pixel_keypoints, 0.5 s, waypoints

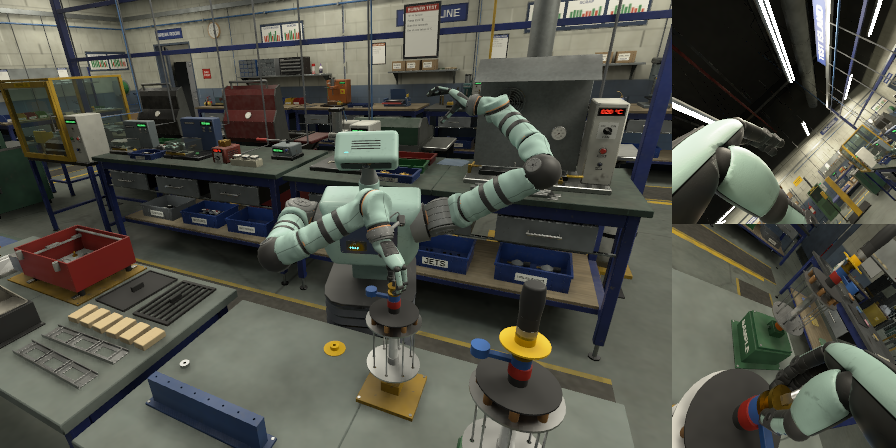R 138 150 896, 5 92 39, 31 36 -88, 16, tips 14 25 104, 20 53 105, 6 53 104. L 343 -395 1290, -67 28 69, 41 91 3, 81, tips 13 10 103, 18 -89 104, 3 -90 105. Base. Camera 812, -4 -92 -39

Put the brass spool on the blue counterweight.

R558525500553586504562600497t500496500i500504500m500503500 L631298500605346500593305500t500500500i500500500
